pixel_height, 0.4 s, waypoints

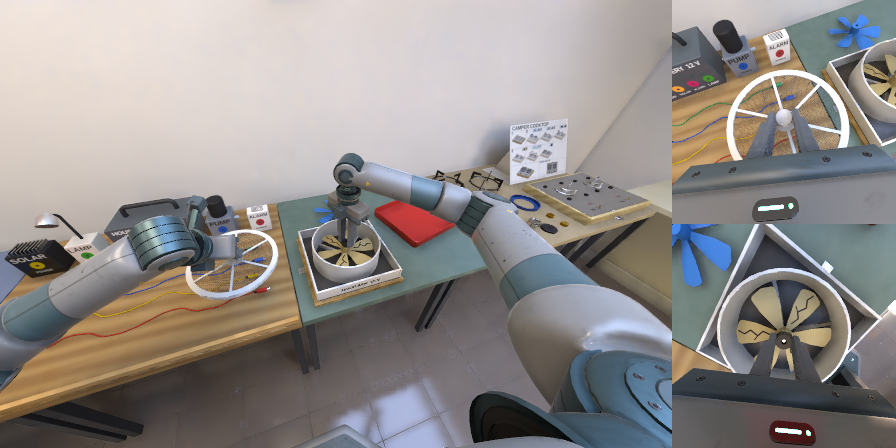R 35 532 534, 0 100 0, 70 0 -72, 29. L -283 454 406, -6 78 62, 100 0 9, 31. Camera 610, 0 65 76, 100 0 0

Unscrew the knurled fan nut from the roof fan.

R345240078501381500471 L230253156500500500490
